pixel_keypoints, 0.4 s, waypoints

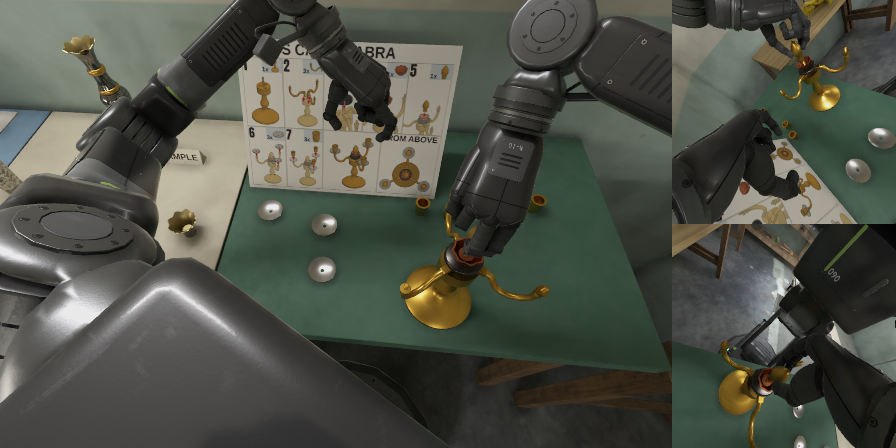R 186 12 426, 3 52 85, -37 80 -48, 19, tips 16 30 124, 23 65 126, 6 64 125, -10 43 56, -22 42 51. L 37 -151 547, 2 53 85, -92 -33 23, 40, tips 15 -9 116, 15 -84 117, 6 -44 74, -10 -40 66, -21 -39 59. Base. Head 35 57. Camera 611, -2 -52 -85

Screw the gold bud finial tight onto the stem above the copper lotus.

R683424504643503495640525511t504531487i498481493m500487495r500500500l500500500 L525261500504354501540370499t500500500i500500500m500500500r500500499l500499499 B500500500
